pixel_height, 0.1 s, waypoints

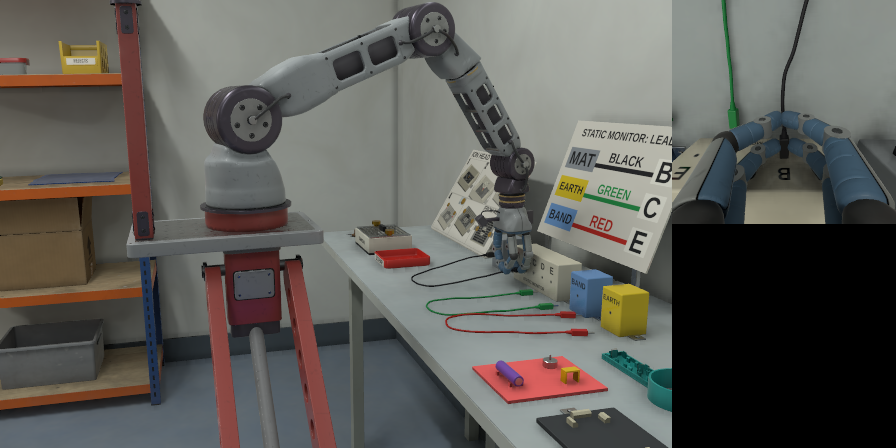R 412 421 1501, 3 100 1, -25 0 97, 0, tips 18 -7 144, 18 4 144, -18 11 146, -18 -11 146. Base. Camera 467, 0 20 98, 100 2 0

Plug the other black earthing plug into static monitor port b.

R511267046500500500530t500485502i500520503m500511500r500490501 B499500500
